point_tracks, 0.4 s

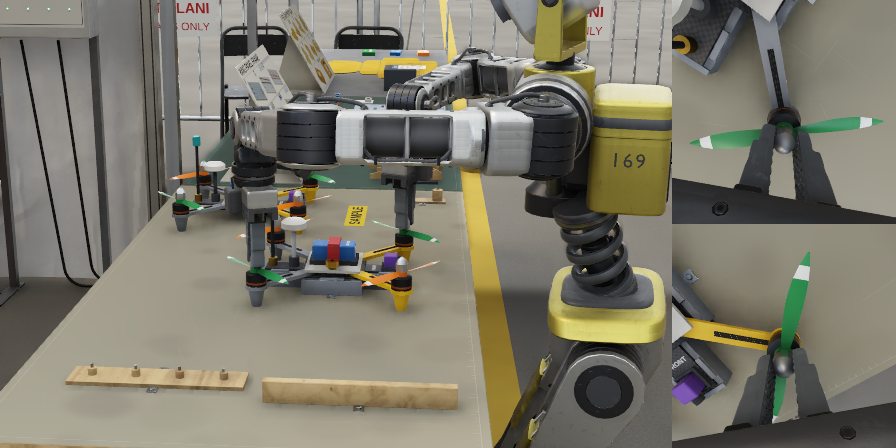R 121 -8 1932, 0 96 28, 44 -25 86, 18. L -127 51 1730, 0 96 28, 30 27 -92, 18. Base. Camera 619, 0 -96 -28
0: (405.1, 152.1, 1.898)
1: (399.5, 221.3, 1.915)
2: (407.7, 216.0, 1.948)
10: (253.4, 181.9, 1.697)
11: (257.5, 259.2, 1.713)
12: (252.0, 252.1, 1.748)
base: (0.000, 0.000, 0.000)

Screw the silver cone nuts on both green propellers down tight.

0: (405.1, 152.0, 1.898)
1: (398.1, 218.7, 1.930)
2: (409.2, 218.3, 1.933)
10: (253.4, 181.8, 1.697)
11: (250.5, 257.0, 1.723)
12: (259.1, 253.9, 1.738)
